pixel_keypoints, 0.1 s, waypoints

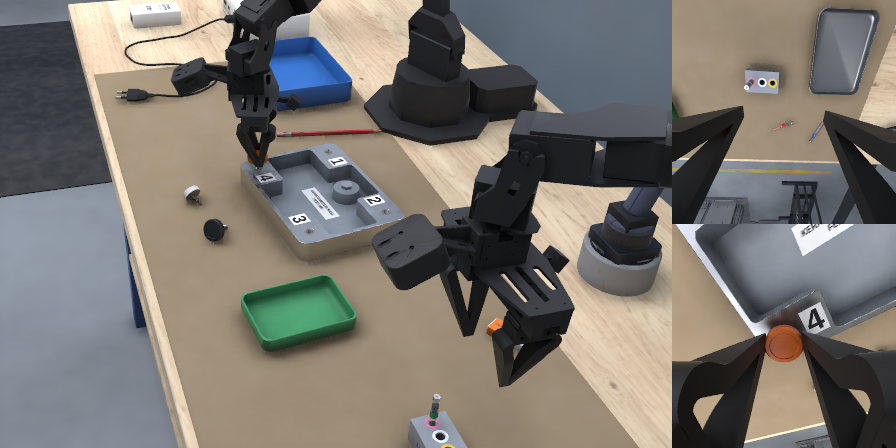R -114 -101 1245, -5 81 58, 3 58 -81, 29. L 130 110 753, -8 84 54, 34 53 -77, 66. Camera 1552, 5 -81 -58

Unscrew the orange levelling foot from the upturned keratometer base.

R420282501418384497424405504 L670518501671737501624642501
